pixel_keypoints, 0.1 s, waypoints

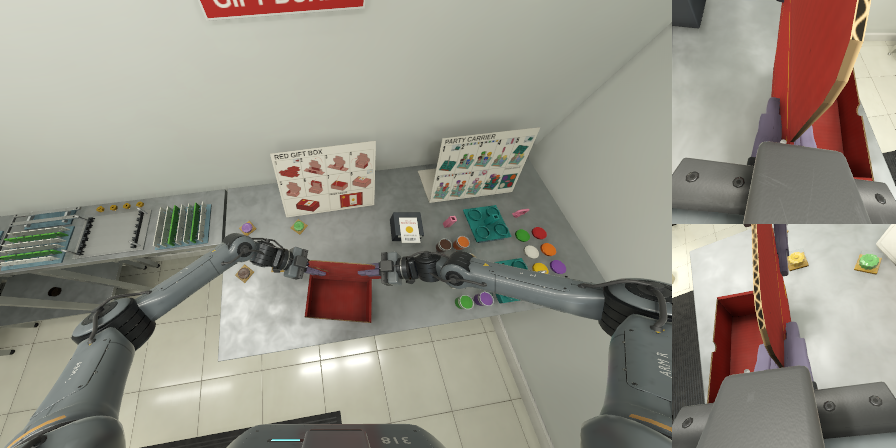R 88 153 739, -85 16 51, 7 -91 40, 7. L -50 161 775, 83 34 43, -15 90 -41, 10. Base. Head 0 66. Camera 1807, 0 -41 -91

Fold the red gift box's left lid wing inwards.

R560564500525571503526564498 L453555499485572502486564496 B500500500 E497500
